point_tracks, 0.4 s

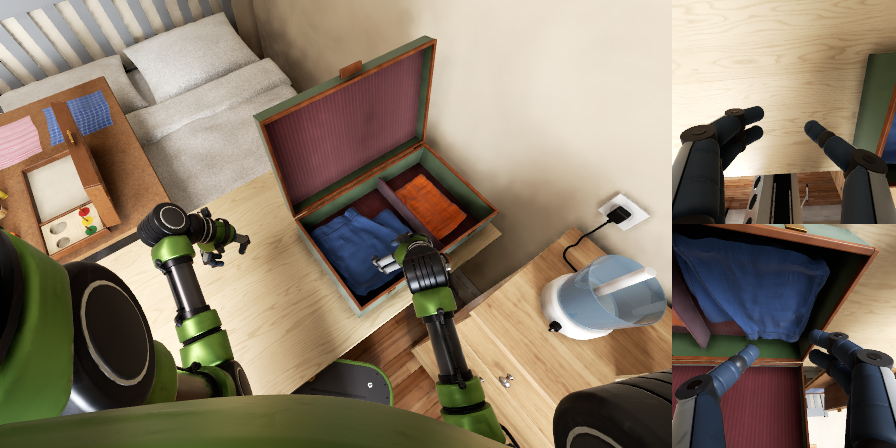R 137 75 859, -38 12 92, -66 66 -36, 52, tips 0 -35 145, 12 34 147, -12 34 146. L -282 82 855, 0 47 88, 91 -37 20, 43, tips 0 31 145, 12 -29 146, -12 -29 147. Base. Head 8 62. Camera 1029, 0 -47 -88
0: (413.1, 249.0, 0.749)
1: (394.2, 241.7, 0.872)
2: (377.9, 260.4, 0.846)
3: (0.000, -0.035, 0.145)
4: (0.012, 0.034, 0.147)
5: (-0.012, 0.034, 0.146)
10: (214.3, 234.1, 0.749)
11: (240.5, 249.3, 0.861)
12: (217.6, 258.3, 0.849)
13: (0.000, 0.031, 0.145)
14: (0.012, -0.029, 0.146)
15: (-0.012, -0.029, 0.147)
base: (0.000, 0.000, 0.000)
head: (0.141, 1.083)

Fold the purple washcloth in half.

0: (413.0, 249.5, 0.748)
1: (394.1, 242.0, 0.871)
2: (377.7, 260.8, 0.845)
3: (0.000, -0.036, 0.145)
10: (213.9, 234.6, 0.748)
11: (240.3, 249.6, 0.860)
12: (217.2, 258.7, 0.848)
14: (0.012, -0.030, 0.146)
15: (-0.012, -0.030, 0.147)
base: (-0.029, 0.046, 0.247)
